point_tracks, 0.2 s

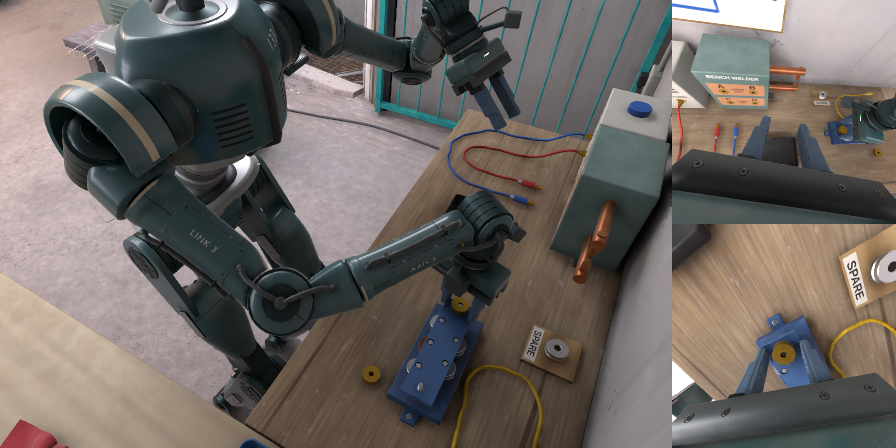R 211 138 841, 2 70 72, 70 50 -51, 44. L 291 -186 852, 53 83 17, -68 54 -50, 38. Base. Camera 768, -2 -70 -72
0: (472.0, 258.6, 0.755)
1: (444.0, 293.4, 0.857)
2: (475.4, 315.6, 0.825)
10: (470.5, 52.8, 0.831)
11: (495.6, 122.2, 0.837)
12: (512.7, 107.7, 0.866)
base: (0.000, 0.000, 0.000)

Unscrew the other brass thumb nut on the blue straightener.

0: (472.0, 258.6, 0.755)
1: (453.3, 300.0, 0.847)
2: (465.5, 308.6, 0.835)
